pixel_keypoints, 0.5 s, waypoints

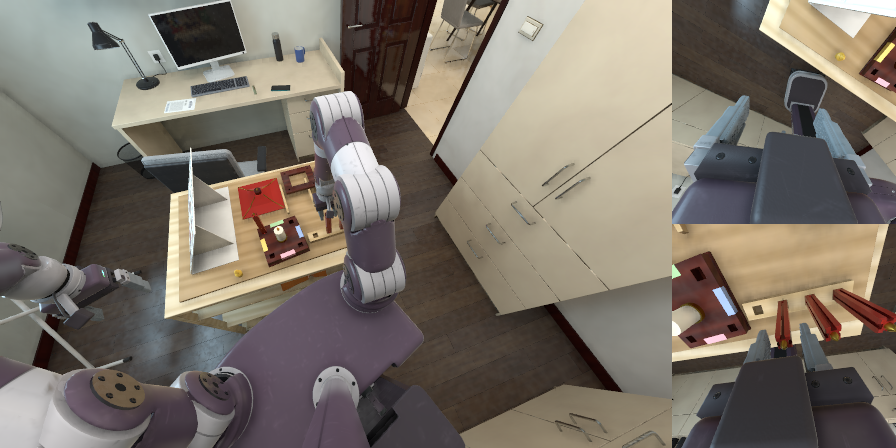R -31 -38 878, 0 51 86, 95 -28 16, 44. L -506 179 528, 0 50 87, 79 -53 31, 94. Base. Head -38 60. Camera 912, 0 -50 -87

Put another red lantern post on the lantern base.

R490458506487487509495484502 L234592499 B500500500 E501500
